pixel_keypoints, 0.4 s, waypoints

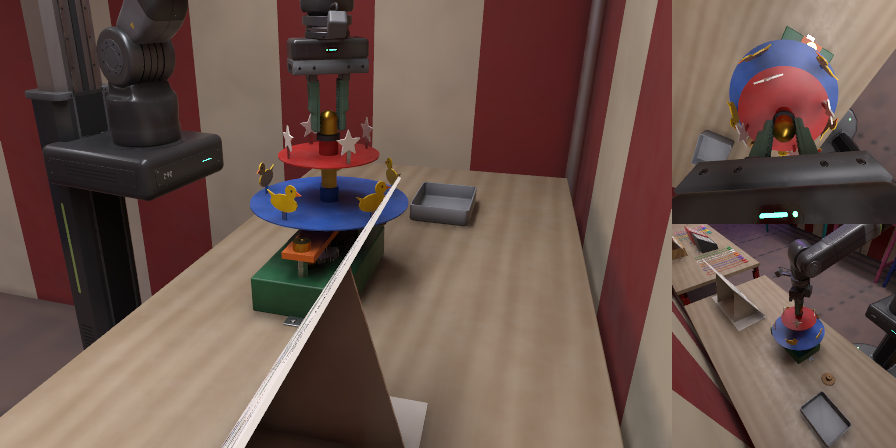R -12 -153 841, 1 93 38, -97 10 -23, 29. Base. Camera 426, -1 -93 -38

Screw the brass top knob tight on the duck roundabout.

R491223500497349487486347513
